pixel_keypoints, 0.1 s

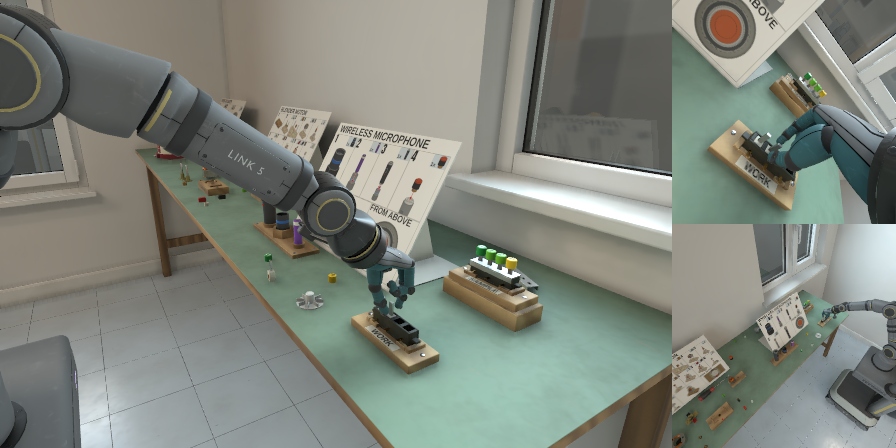R 83 120 629, 7 93 37, 87 -24 44, 5, tips 13 26 105, 13 52 105, 6 35 60. Base. Camera 379, -1 -94 -33

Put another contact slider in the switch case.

R551496498545612497560603500t500500500i500500500m500500501 B500500500
